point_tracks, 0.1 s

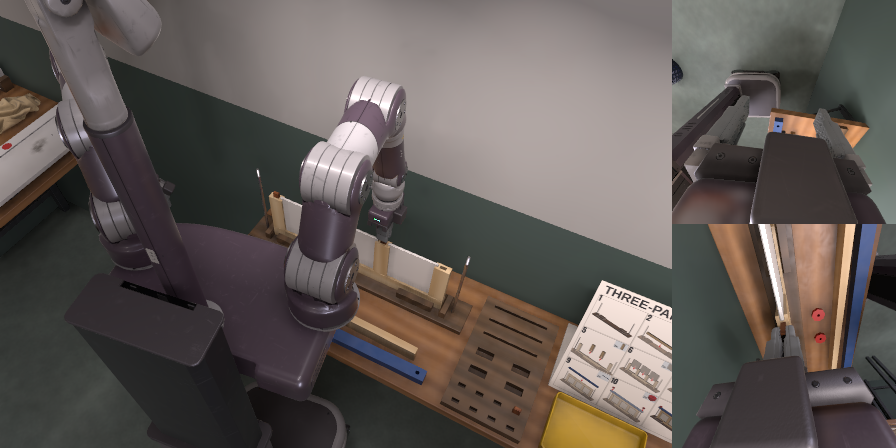R 118 25 1329, 2 63 78, -49 68 -54, 7. L -475 -22 1401, 2 63 77, 49 -68 54, 94. Base. Camera 1276, -2 -62 -78
0: (385.8, 201.0, 1.236)
1: (385.5, 229.4, 1.337)
2: (380.6, 237.0, 1.322)
10: (136.9, 182.4, 1.308)
11: (165.6, 199.9, 1.432)
12: (135.8, 229.6, 1.370)
base: (0.000, 0.000, 0.000)

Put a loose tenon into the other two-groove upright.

0: (385.6, 202.7, 1.240)
1: (384.7, 231.8, 1.339)
2: (381.0, 237.5, 1.328)
